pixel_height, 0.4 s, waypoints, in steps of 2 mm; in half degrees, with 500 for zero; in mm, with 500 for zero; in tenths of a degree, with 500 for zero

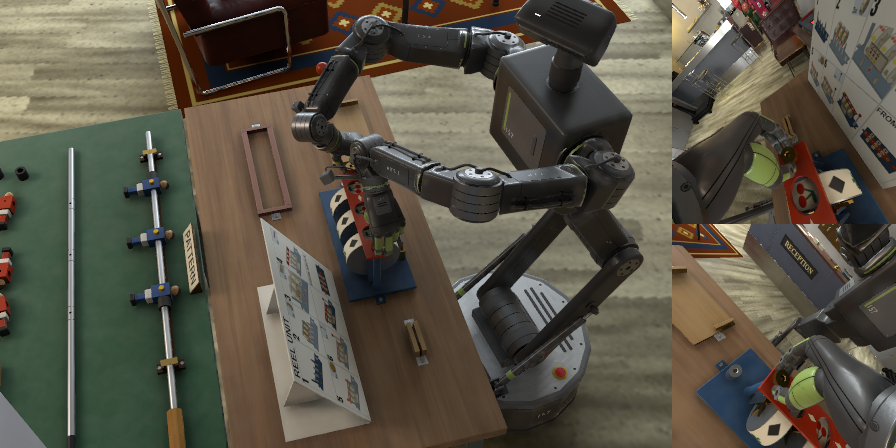R -23 1365 1300, 1 100 0, 88 -1 47, 19, tips 15 30 124, 23 63 126, 6 64 125, -10 43 56, -22 42 51. L 36 1363 1051, -1 100 1, -31 -1 95, 19, tips 15 -28 124, 23 -63 124, 6 -61 124, -10 -40 60, -21 -39 55. Base. Camera 2392, -3 77 63, 100 4 0

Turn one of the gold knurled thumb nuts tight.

R350166512500534500485t502516495i499491498m500492497r500500500l501499500 L377244515500533500485t502484496i499506499m500504499r500499497l500499497 B500500500
